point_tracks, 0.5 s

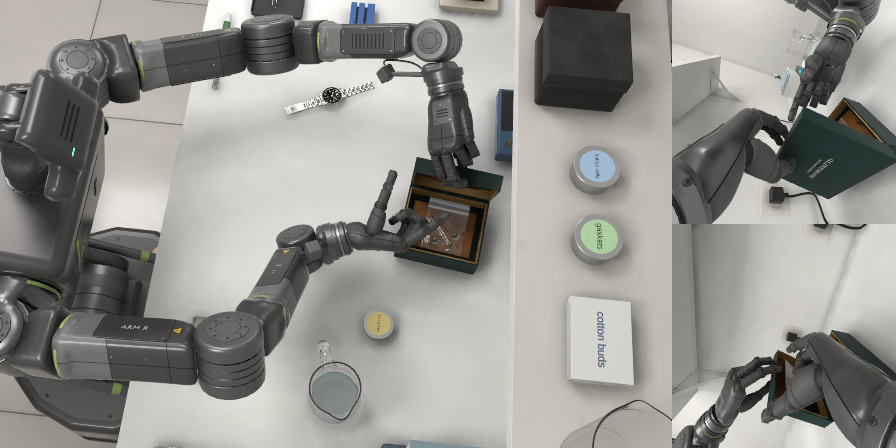R 138 -44 1329, 61 -79 -8, 79 61 -1, 69, tips 15 -10 124, 15 103 124, 6 44 74, -10 40 66, -22 39 59. L 211 -90 1345, 45 66 61, 26 -75 61, 25, tips 15 -30 123, 24 -70 125, 6 -71 125, -10 -43 56, -22 -42 51. Camera 2124, 1 -39 -92
0: (373.5, 253.2, 1.339)
1: (396.4, 180.9, 1.330)
2: (438.2, 213.2, 1.329)
3: (0.015, -0.010, 0.124)
4: (0.015, 0.103, 0.124)
5: (0.006, 0.044, 0.074)
6: (-0.010, 0.040, 0.066)
7: (-0.022, 0.039, 0.059)
10: (432.6, 118.2, 1.272)
11: (461.2, 161.0, 1.358)
12: (456.8, 179.7, 1.331)
13: (0.015, -0.030, 0.123)
14: (0.024, -0.070, 0.125)
15: (0.006, -0.071, 0.125)
16: (-0.010, -0.043, 0.056)
17: (-0.022, -0.042, 0.051)

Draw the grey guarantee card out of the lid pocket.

0: (397.6, 263.4, 1.311)
1: (409.8, 191.0, 1.342)
2: (454.0, 216.3, 1.336)
3: (0.015, -0.009, 0.124)
4: (0.015, 0.102, 0.125)
5: (0.006, 0.044, 0.075)
6: (-0.010, 0.040, 0.067)
7: (-0.021, 0.039, 0.060)
10: (433.0, 120.2, 1.275)
11: (460.2, 165.7, 1.358)
12: (457.4, 178.1, 1.340)
13: (0.020, -0.038, 0.121)
14: (0.022, -0.060, 0.123)
15: (0.006, -0.069, 0.125)
16: (-0.011, -0.043, 0.056)
17: (-0.021, -0.041, 0.051)
